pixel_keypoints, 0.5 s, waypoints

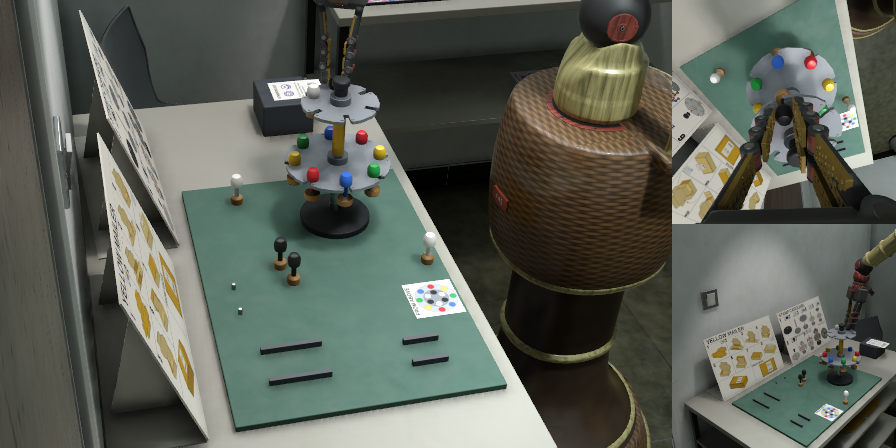R 0 -269 1796, -7 93 37, 99 11 -9, 22. Base. Camera 1146, 4 -80 -60

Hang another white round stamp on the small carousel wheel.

R504171500483270500514275500 B500500500
